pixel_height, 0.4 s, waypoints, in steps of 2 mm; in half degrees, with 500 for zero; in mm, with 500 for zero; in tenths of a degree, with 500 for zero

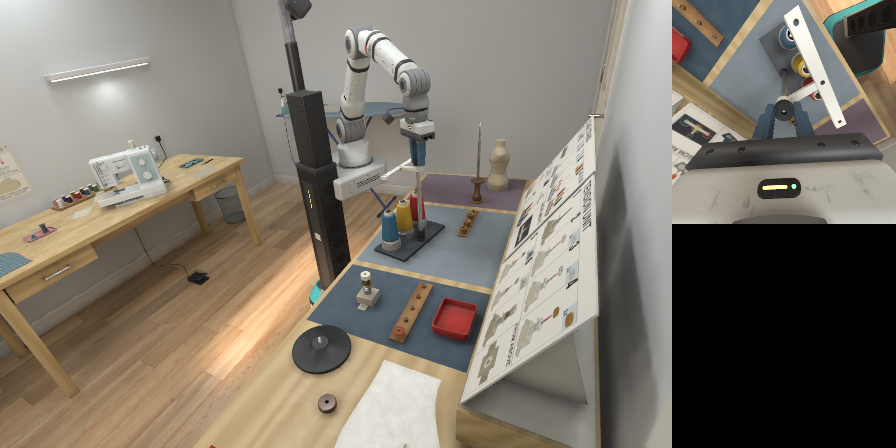R 191 395 1045, 0 100 0, -36 0 93, 26. Base. Camera 1493, -7 48 87, 99 15 0

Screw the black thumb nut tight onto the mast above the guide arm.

R417159549500606500474
